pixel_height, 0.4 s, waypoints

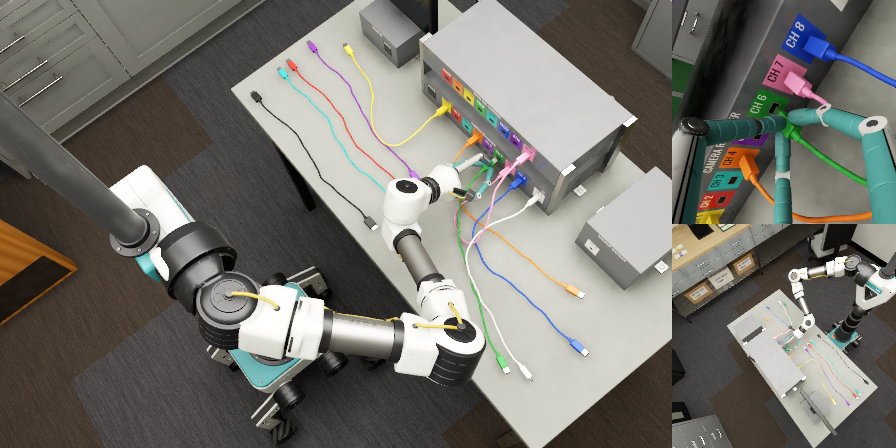R 150 1375 679, 68 54 50, -44 84 -31, 6, tips 0 -4 196, 11 5 198, -11 5 198. Base. Camera 1428, -14 92 37, 99 15 0

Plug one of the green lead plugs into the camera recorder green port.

R490162053501500499512t500514494i474486488m526486488 B500500500
